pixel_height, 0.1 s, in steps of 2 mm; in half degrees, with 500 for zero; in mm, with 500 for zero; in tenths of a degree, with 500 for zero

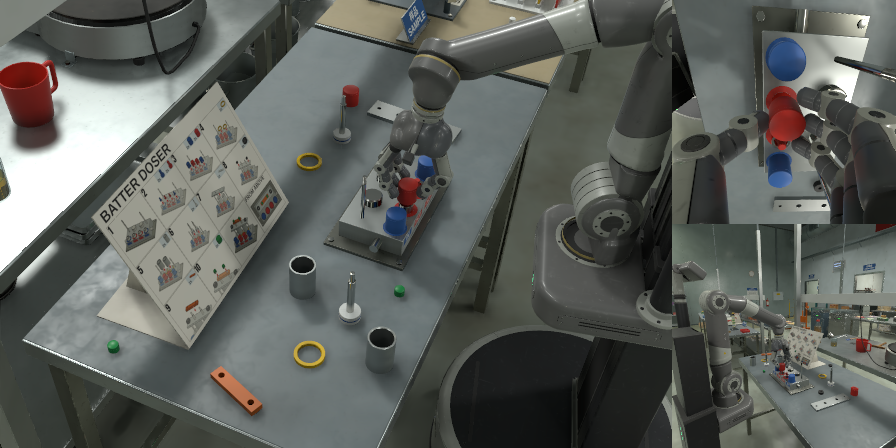R 179 1080 1252, -8 100 3, -91 -9 41, 34, tips 0 -27 175, 30 22 177, 0 31 178, -30 21 177. Base. Camera 2017, 2 69 72, 100 -3 0

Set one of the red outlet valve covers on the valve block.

R409186465500500500485t500506498i500500500m500489497r500501500
